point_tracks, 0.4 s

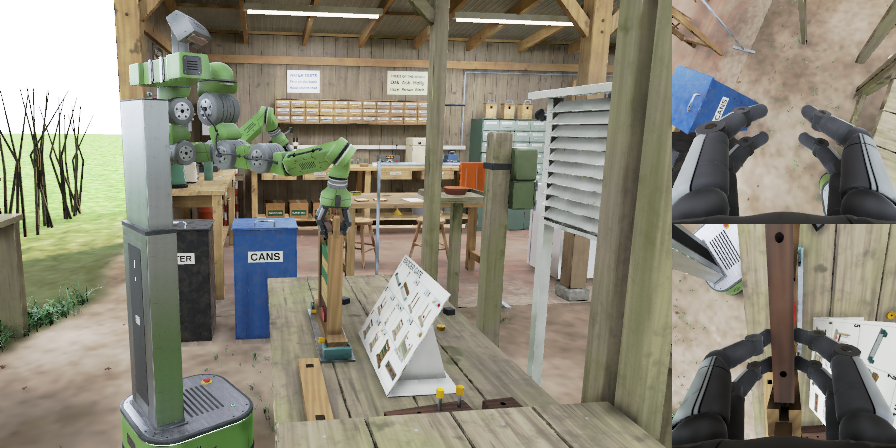R -13 27 1656, -11 93 36, 99 5 16, 17, tips 18 -17 146, 18 16 146, -18 17 146, -18 -17 146. L -231 -317 2629, 37 73 58, 48 38 -79, 37, tips 18 27 147, 18 -26 146, -18 -26 146, -18 26 146. Base. Camera 1364, 1 -98 -18
0: (335.0, 195.0, 1.612)
1: (324.8, 231.4, 1.653)
2: (336.8, 232.0, 1.659)
3: (0.018, -0.017, 0.146)
4: (0.018, 0.016, 0.146)
5: (-0.018, 0.017, 0.146)
6: (-0.018, -0.017, 0.146)
10: (277.4, 138.1, 2.560)
11: (290.2, 160.0, 2.606)
12: (285.5, 156.6, 2.651)
13: (0.018, 0.027, 0.147)
14: (0.018, -0.026, 0.146)
15: (-0.018, -0.026, 0.146)
16: (-0.018, 0.026, 0.146)
base: (0.000, 0.000, 0.000)

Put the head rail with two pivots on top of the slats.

0: (335.5, 197.2, 1.620)
1: (327.4, 233.9, 1.658)
2: (334.6, 234.3, 1.661)
3: (0.018, 0.008, 0.134)
4: (0.019, -0.022, 0.124)
5: (-0.017, -0.021, 0.122)
6: (-0.018, 0.020, 0.125)
10: (277.4, 138.1, 2.559)
11: (290.3, 160.0, 2.606)
12: (285.6, 156.6, 2.651)
13: (0.018, 0.026, 0.147)
14: (0.018, -0.026, 0.147)
